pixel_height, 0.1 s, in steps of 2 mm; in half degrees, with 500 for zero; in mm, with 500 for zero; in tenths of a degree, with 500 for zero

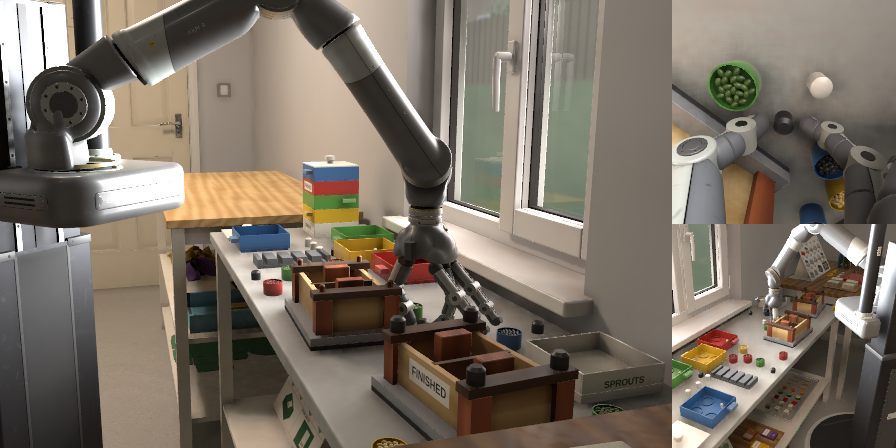R 160 393 1180, 1 100 0, 83 -1 -56, 31, tips 0 -28 176, 30 125 157, 0 27 178, -30 125 157. Base. Camera 1176, 0 18 98, 100 0 0

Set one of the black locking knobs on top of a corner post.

R422317391500500500491t500504500i500500500m500495500r500499501 B500500500
